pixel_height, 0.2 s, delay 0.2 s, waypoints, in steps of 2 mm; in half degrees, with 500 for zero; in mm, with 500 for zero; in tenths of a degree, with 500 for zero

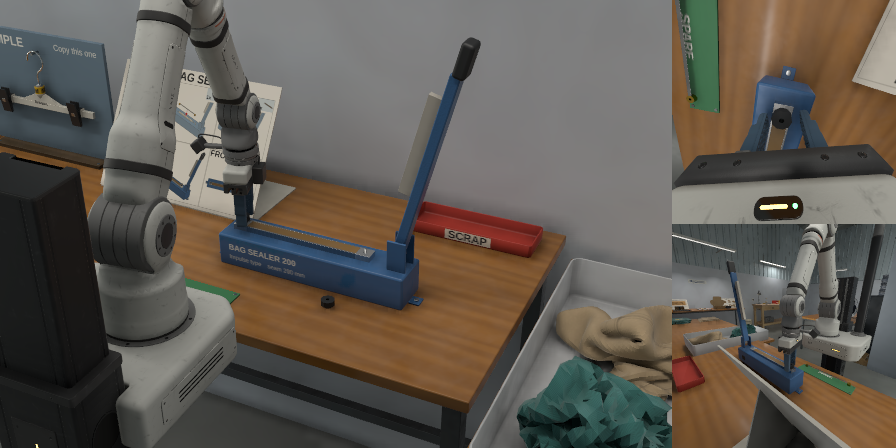R -194 906 1646, 0 100 -2, 17 2 99, 42. Base. Camera 1803, -1 49 87, 100 1 0

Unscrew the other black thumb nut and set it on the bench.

R242214449500500500500 B500500499
